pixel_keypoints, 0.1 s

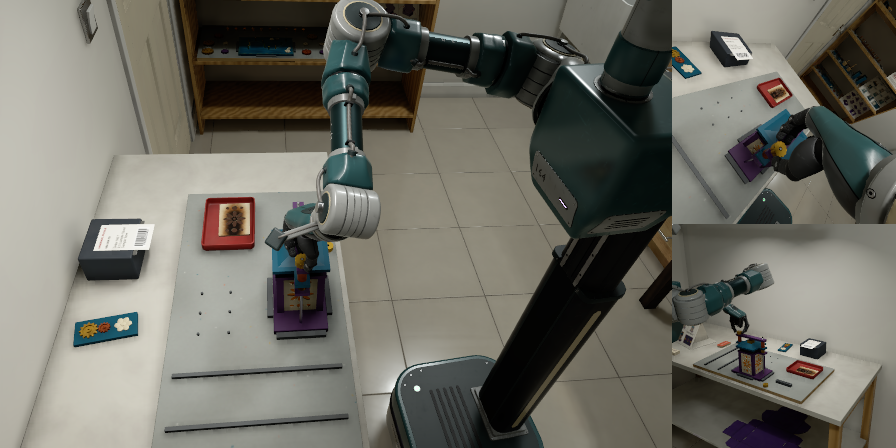R -59 58 893, -6 70 71, -49 -64 59, 26, tips 15 26 124, 24 67 125, 6 67 125, -10 42 58, -22 41 52. Base. Camera 916, 6 -70 -71

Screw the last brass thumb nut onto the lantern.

R468464492474554491460526494t500497500i500501500m500503500r500498505l501498504
